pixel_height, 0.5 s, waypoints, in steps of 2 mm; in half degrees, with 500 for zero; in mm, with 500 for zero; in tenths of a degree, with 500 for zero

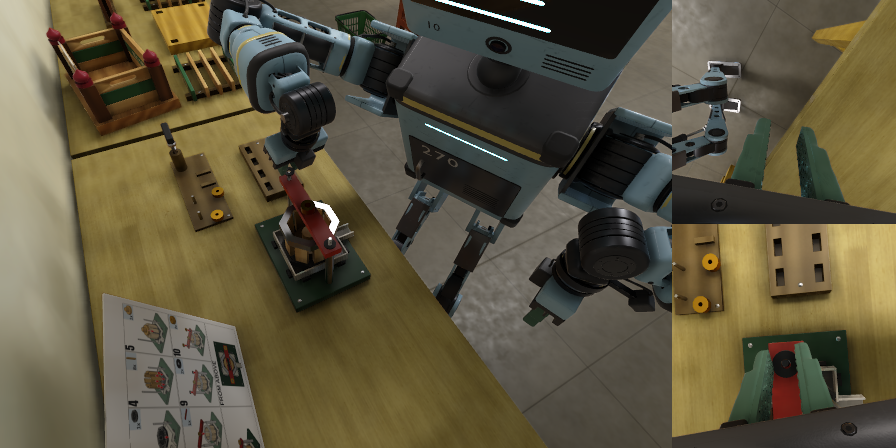R -86 546 578, -24 91 32, 81 1 58, 20. L 363 584 269, 0 100 0, -68 0 -73, 24. Base. Camera 1566, 2 79 61, 100 -3 0

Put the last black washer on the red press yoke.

R287170504500500500480 L535311491 B500500500
